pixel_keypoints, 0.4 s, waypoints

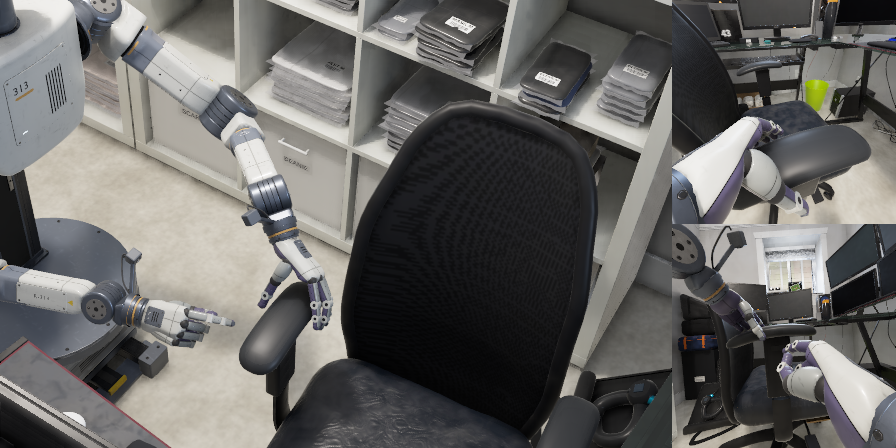R -232 195 2041, 85 25 47, 46 9 -88, 0, tips 33 78 94, 29 110 121, 6 40 64, -10 37 59, -22 37 54. L -85 166 1963, -25 95 20, -89 -30 33, 96, tips 15 12 123, 21 -105 124, 4 -106 125, -13 -107 122, -27 -101 104. Camera 2181, 5 -70 -71

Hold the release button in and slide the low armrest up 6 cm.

R316627500t500501500i500501500m500500500r500500501l500500501 L468513483i500500501m500500500r500500499l499497498
